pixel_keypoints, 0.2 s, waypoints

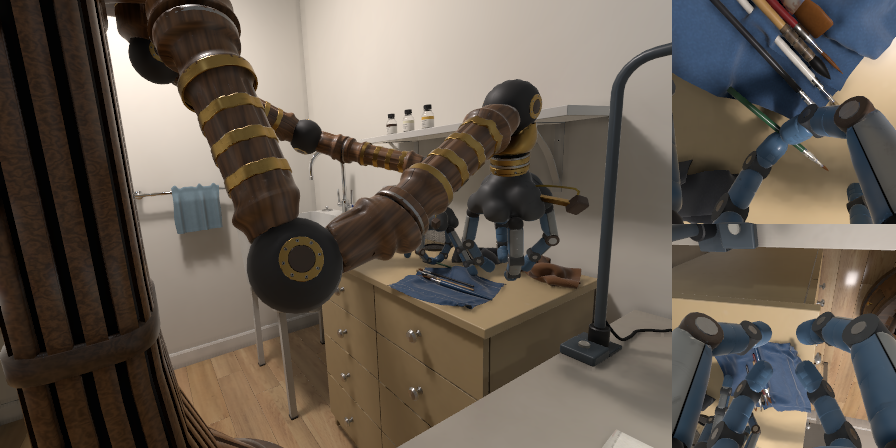R 323 73 638, 18 90 40, -95 6 30, 40, tips 0 -30 179, 30 0 179, 0 30 178, -30 0 179. L 300 117 1021, 7 98 18, -86 15 -49, 0, tips 0 9 164, 133 0 169, 0 -9 164, -122 0 174. Base. Camera 494, -7 -98 -18

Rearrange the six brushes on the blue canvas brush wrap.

R670469500685555501654557499t500499500i500500500m500500500r500500500 L595497507593556507598554507t500496497i501500499m500506496r500500500 B500500500
